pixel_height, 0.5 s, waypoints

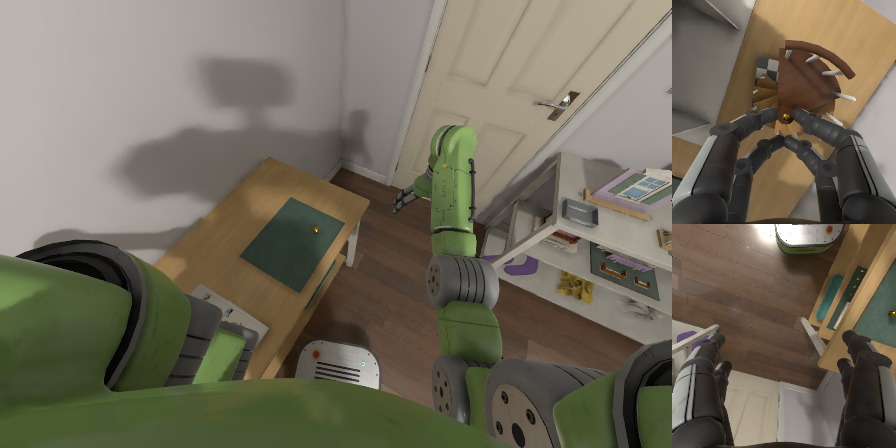R 266 593 429, 0 100 0, -99 0 17, 126, tips 18 -74 147, 18 74 147, -18 74 147, -18 -74 147. L -639 680 86, -3 99 -10, -99 -2 10, 13, tips 19 16 146, 18 -13 146, -18 -5 147, -18 6 147. Base. Camera 870, 0 85 53, 100 0 0

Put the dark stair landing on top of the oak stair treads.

R418208277 L100330189500500500515t500509500i500491500m500488499r500511499 B500500500
